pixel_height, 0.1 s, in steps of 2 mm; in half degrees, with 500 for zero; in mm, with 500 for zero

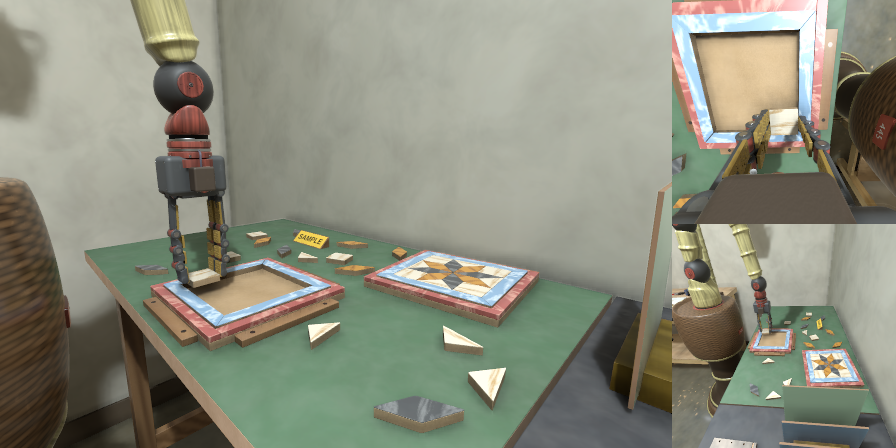R -226 185 555, 0 100 1, -72 0 -70, 44. Camera 1059, 0 20 98, 100 0 0

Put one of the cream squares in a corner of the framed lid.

R199267435500502500496
